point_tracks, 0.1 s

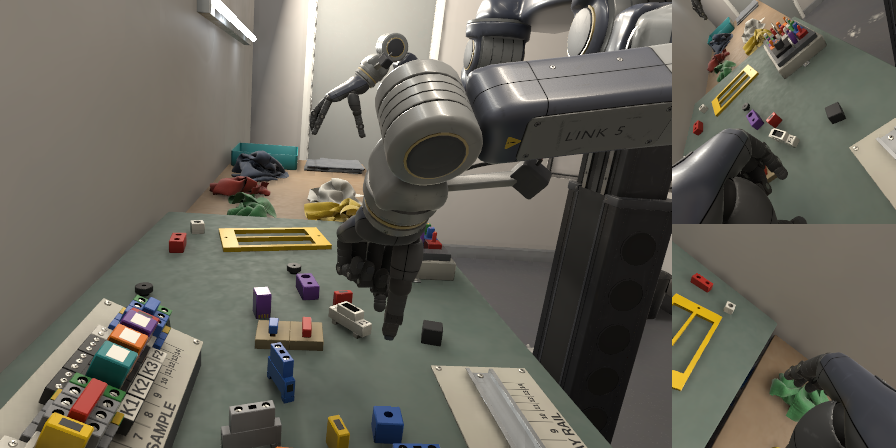R 6 -229 1172, -8 96 27, -99 -6 -8, 96, tips 15 -12 123, 21 106 124, 4 106 125, -13 107 122, -28 104 102. L 52 94 506, -8 96 28, 9 29 -95, 26, tips 15 -19 125, 15 -75 125, 6 -44 75, -10 -40 66, -22 -39 60. Base. Camera 1179, 8 -96 -28
0: (341.4, 79.9, 1.139)
1: (360.6, 132.1, 1.177)
2: (314.0, 128.7, 1.167)
3: (0.015, -0.012, 0.123)
4: (0.021, 0.106, 0.124)
5: (0.004, 0.106, 0.125)
6: (-0.013, 0.107, 0.122)
7: (-0.028, 0.104, 0.102)
10: (397.0, 202.2, 0.472)
11: (388.3, 321.6, 0.484)
12: (380.1, 301.7, 0.527)
13: (0.015, -0.019, 0.125)
14: (0.015, -0.075, 0.125)
15: (0.006, -0.044, 0.075)
16: (-0.010, -0.040, 0.066)
17: (-0.022, -0.039, 0.060)
base: (0.000, 0.000, 0.000)

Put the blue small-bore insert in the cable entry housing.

0: (341.3, 80.0, 1.140)
1: (360.6, 132.2, 1.177)
2: (314.0, 128.8, 1.168)
10: (407.4, 228.1, 0.429)
11: (396.4, 358.2, 0.441)
12: (389.1, 333.4, 0.485)
13: (0.015, -0.018, 0.125)
17: (-0.021, -0.039, 0.060)
